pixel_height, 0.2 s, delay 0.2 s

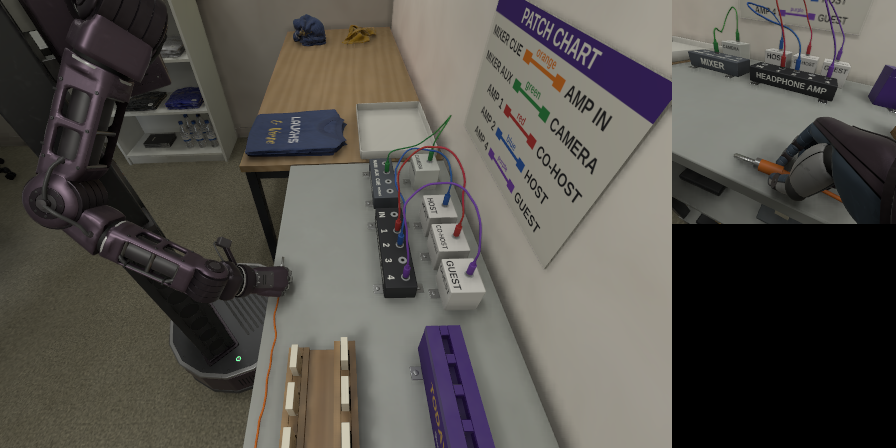R -158 617 422, 0 85 53, 100 0 0, 2, tips 13 28 104, 13 49 105, 5 37 60, -8 34 54, -18 33 49. Base. Camera 630, -3 72 69, 100 4 0

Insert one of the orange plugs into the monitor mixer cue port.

R282260046491486490498t501508498i501492498m500500496r500500497l501500498 B500500500
